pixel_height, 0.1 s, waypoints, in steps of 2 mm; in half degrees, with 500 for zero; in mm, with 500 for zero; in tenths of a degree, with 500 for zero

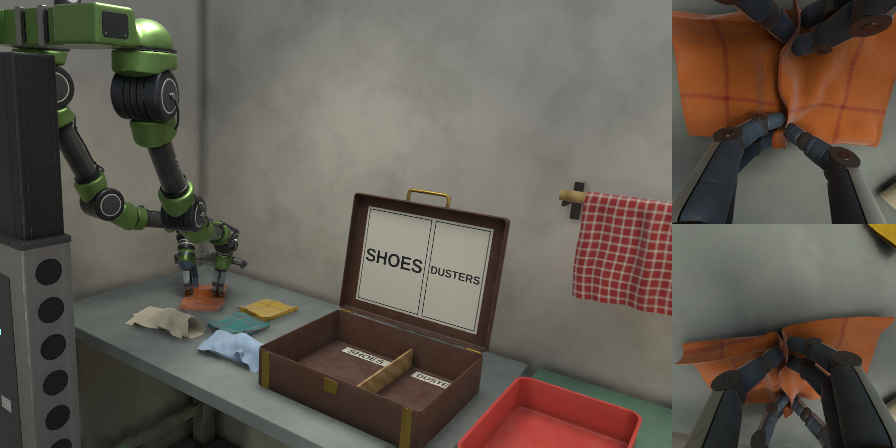R -378 722 1951, -14 99 -2, 1 -2 -100, 0, tips 0 -8 146, 12 11 146, -12 7 148. L -474 724 1949, 12 99 2, 1 2 -100, 0, tips 0 8 144, 12 -8 147, -12 -12 145. Base. Camera 1532, 1 23 97, 100 -5 0

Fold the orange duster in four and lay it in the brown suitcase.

R218285413500499500500t500515493i500492497m500485493 L190285412500500500499t500490496i500510495m500506498 B500500500
